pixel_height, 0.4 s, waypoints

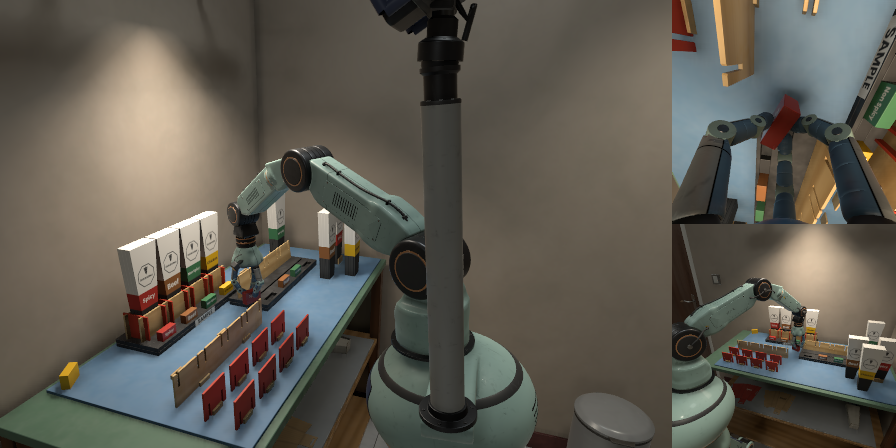R -258 607 1273, 5 100 -3, -75 5 66, 17, tips 0 -22 147, 12 8 145, -11 8 145. Base. Camera 693, 0 29 96, 100 -1 0

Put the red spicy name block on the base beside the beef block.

R266280087498457499485t500521490i498487496m504485495
